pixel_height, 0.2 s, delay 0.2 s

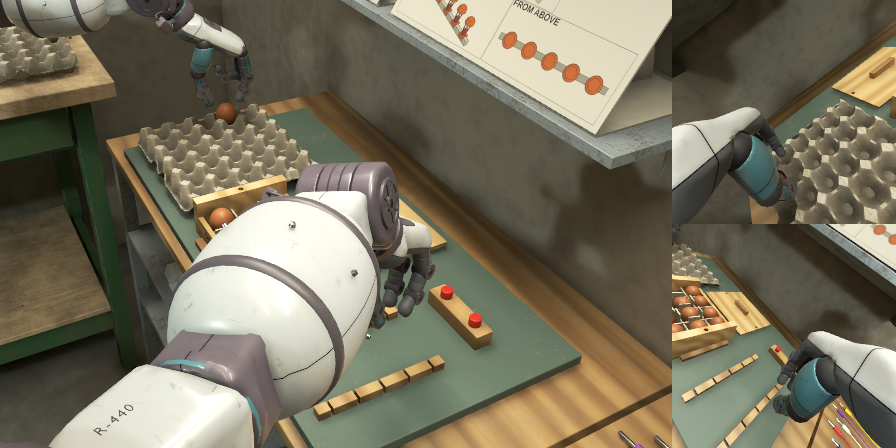R 77 627 702, 1 100 0, 62 0 78, 19, tips 21 38 153, 30 78 155, 6 77 155. L -206 665 1357, 0 100 -1, -93 0 -37, 25, tips 21 -27 153, 22 -90 155, 9 -54 93. Base. Camera 801, 1 58 81, 100 -2 0

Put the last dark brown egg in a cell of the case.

R386304174500500500501i500500500 L225089121501503499499t500500500i500500500m500500500 B500500500
